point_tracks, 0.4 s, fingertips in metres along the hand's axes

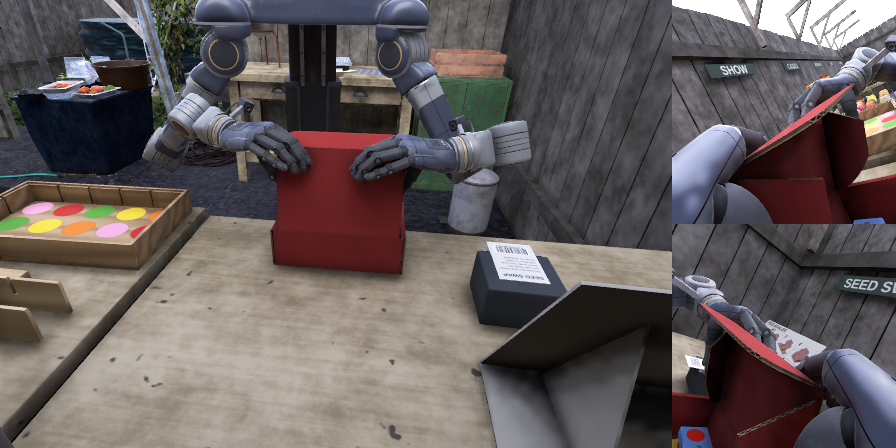R -82 -96 706, 63 76 15, 55 -30 -78, 79, tips 16 0 125, 21 94 125, 4 94 126, -13 93 122, -28 95 107. L 69 -74 682, -71 61 36, 69 47 55, 78, tips 14 0 124, 21 -93 125, 4 -94 125, -12 -94 121, -28 -93 108. Base. Camera 445, 2 -87 -49
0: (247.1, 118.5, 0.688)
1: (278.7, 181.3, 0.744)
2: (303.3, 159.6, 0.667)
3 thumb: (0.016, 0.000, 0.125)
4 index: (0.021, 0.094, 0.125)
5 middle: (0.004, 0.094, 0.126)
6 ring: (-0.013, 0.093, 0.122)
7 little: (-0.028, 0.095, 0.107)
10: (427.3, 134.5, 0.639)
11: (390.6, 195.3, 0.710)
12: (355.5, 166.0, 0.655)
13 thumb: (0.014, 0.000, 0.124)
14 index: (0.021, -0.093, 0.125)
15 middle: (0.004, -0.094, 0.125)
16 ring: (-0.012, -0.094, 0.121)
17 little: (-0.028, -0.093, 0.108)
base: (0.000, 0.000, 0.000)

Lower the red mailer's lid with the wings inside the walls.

0: (248.9, 119.2, 0.688)
1: (281.2, 181.4, 0.744)
2: (305.5, 159.9, 0.670)
3 thumb: (0.014, 0.002, 0.125)
4 index: (0.022, 0.092, 0.125)
6 ring: (-0.013, 0.094, 0.122)
10: (425.7, 133.2, 0.637)
11: (388.1, 193.0, 0.704)
12: (357.2, 168.0, 0.661)
13 thumb: (0.016, -0.004, 0.125)
15 middle: (0.004, -0.093, 0.125)
17 little: (-0.028, -0.094, 0.107)
